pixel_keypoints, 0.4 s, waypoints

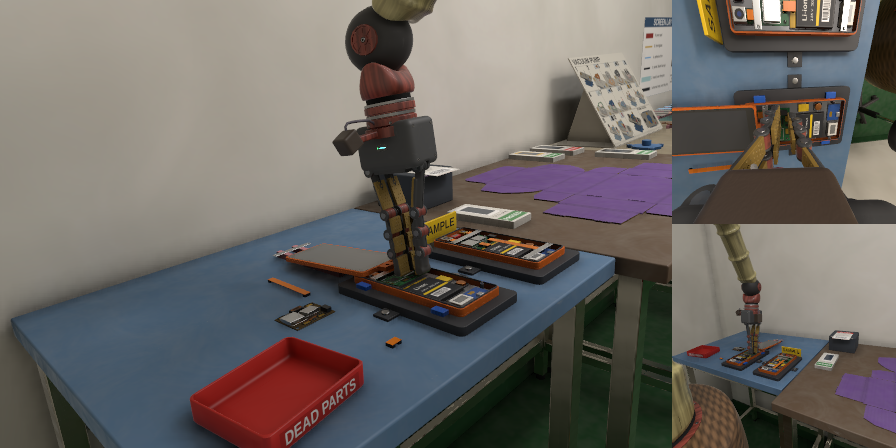R 102 45 694, 18 97 18, 67 1 -74, 11. Base. Camera 1088, -8 -96 -28

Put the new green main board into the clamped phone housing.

R564418497568552498584554503 B500500500
